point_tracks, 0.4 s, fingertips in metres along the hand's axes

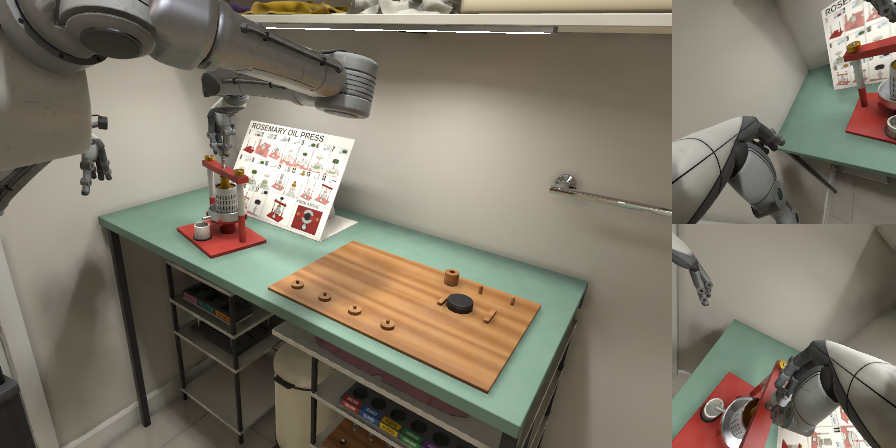R -297 -194 1154, -2 93 38, -60 -31 74, 23, tips 15 31 134, 26 70 135, 7 71 135, -11 43 67. L -580 -101 1072, -3 92 38, 17 38 -91, 104, tips 9 10 133, 25 -112 135, 6 -113 135, -11 -113 131. Base. Camera 1370, 3 -92 -38
0: (217.8, 101.4, 1.109)
1: (224.9, 150.2, 1.139)
2: (218.1, 147.1, 1.170)
3 thumb: (0.015, 0.031, 0.134)
4 index: (0.026, 0.070, 0.135)
5 middle: (0.007, 0.071, 0.135)
6 ring: (-0.011, 0.043, 0.067)
10: (87.1, 131.7, 1.027)
11: (87.4, 189.2, 1.016)
12: (103.9, 174.1, 1.129)
13 thumb: (0.009, 0.010, 0.133)
14 index: (0.025, -0.112, 0.135)
15 middle: (0.006, -0.113, 0.135)
16 ring: (-0.011, -0.113, 0.131)
base: (0.000, 0.000, 0.000)

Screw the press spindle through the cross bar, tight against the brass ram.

0: (218.8, 101.8, 1.111)
1: (226.8, 150.0, 1.147)
2: (216.5, 147.9, 1.165)
3 thumb: (0.015, 0.039, 0.132)
4 index: (0.025, 0.065, 0.134)
5 middle: (0.007, 0.068, 0.134)
6 ring: (-0.011, 0.043, 0.070)
10: (87.0, 131.8, 1.027)
11: (87.3, 189.2, 1.017)
12: (103.8, 174.1, 1.129)
